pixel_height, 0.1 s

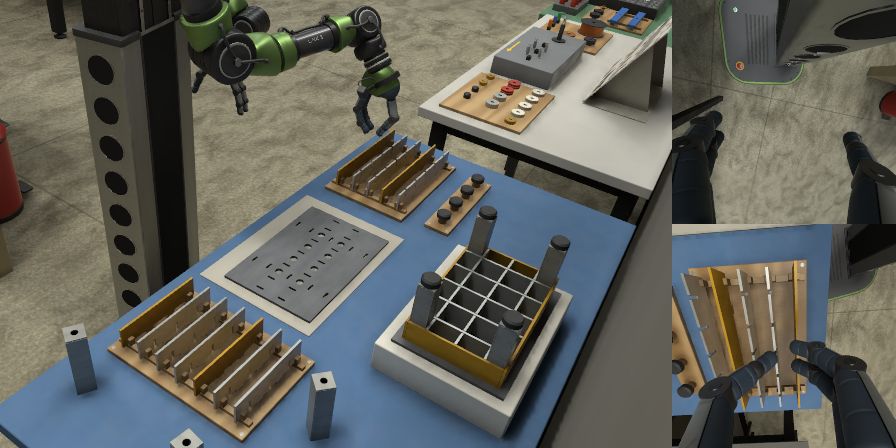R 157 691 1320, 0 100 0, -85 0 53, 13, tips 0 -16 146, 12 15 146, -12 15 146. L -239 745 1514, -10 99 4, -90 -10 41, 126, tips 0 75 145, 12 -74 147, -12 -74 147. Base. Camera 822, 6 60 80, 100 -9 0

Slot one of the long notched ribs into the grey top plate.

R376130122500501500501t500500500i500500500m500500500 L218097078 B500500500
